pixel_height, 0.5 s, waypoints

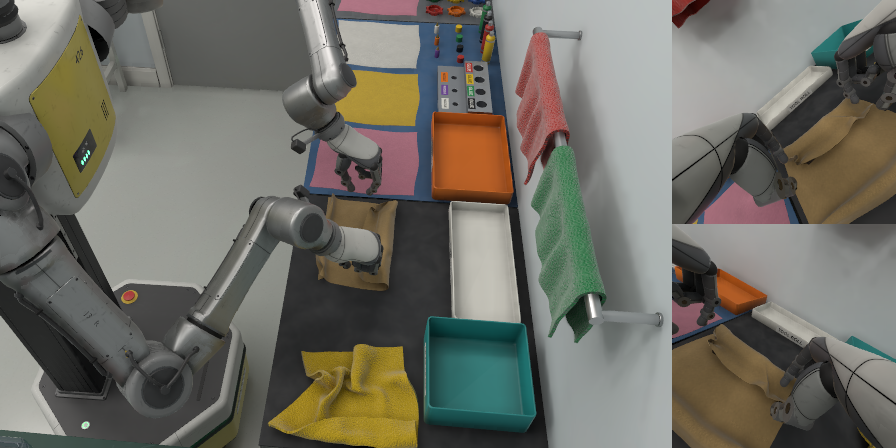R 40 988 728, 0 98 21, 100 0 4, 14, tips 15 29 134, 16 72 135, 7 47 80, -11 44 71. L 48 964 906, 4 100 -1, -97 4 25, 12, tips 15 -31 133, 17 -71 135, 7 -47 79, -11 -44 70. Base. Camera 1036, 0 77 64, 100 0 0

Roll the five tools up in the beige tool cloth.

R334256061482507499503t500497500i500502500m500500500r500500500 L338185065500495502506t498504500i500497501m500500502r500500501 B500499499
